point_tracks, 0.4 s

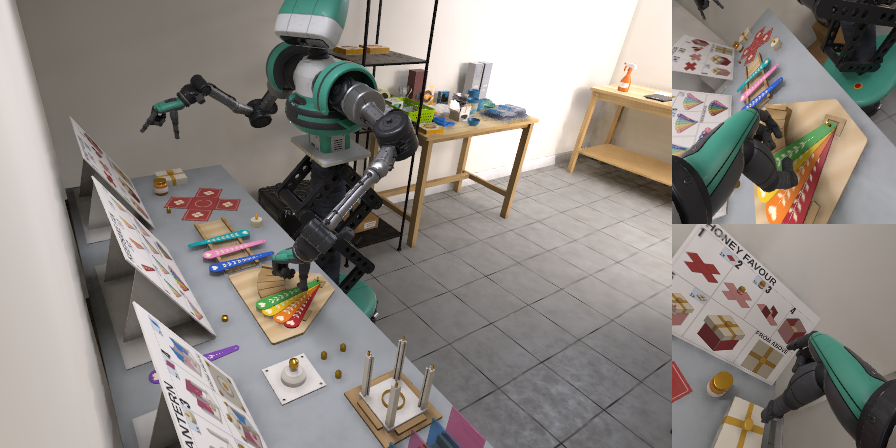R -624 -324 1600, -34 87 36, -82 -8 -57, 72, tips 15 -12 123, 15 106 124, 6 44 75, -10 40 67, -21 39 59. L -108 155 1154, -10 89 44, 59 41 -69, 20, tips 16 -22 106, 17 -71 108, 6 -43 74, -10 -40 66, -22 -39 60. Base. Camera 747, 6 -87 -49
0: (166.0, 99.0, 1.557)
1: (172.4, 134.3, 1.626)
2: (145.5, 129.1, 1.574)
3: (0.015, -0.012, 0.123)
4: (0.015, 0.106, 0.124)
5: (0.006, 0.044, 0.075)
6: (-0.010, 0.040, 0.067)
7: (-0.021, 0.039, 0.059)
10: (295.7, 242.5, 1.101)
11: (296.9, 287.5, 1.140)
12: (288.6, 279.7, 1.168)
13: (0.016, -0.022, 0.106)
14: (0.017, -0.071, 0.108)
15: (0.006, -0.043, 0.074)
16: (-0.010, -0.040, 0.066)
17: (-0.022, -0.039, 0.060)
base: (0.000, 0.000, 0.000)

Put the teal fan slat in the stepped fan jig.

0: (166.0, 99.0, 1.557)
1: (172.3, 134.3, 1.626)
2: (145.5, 129.2, 1.574)
4: (0.016, 0.106, 0.124)
5: (0.006, 0.043, 0.075)
10: (294.5, 239.8, 1.098)
11: (295.7, 284.9, 1.137)
12: (287.4, 277.1, 1.165)
13: (0.017, -0.022, 0.107)
15: (0.006, -0.044, 0.074)
16: (-0.010, -0.040, 0.065)
17: (-0.021, -0.039, 0.060)
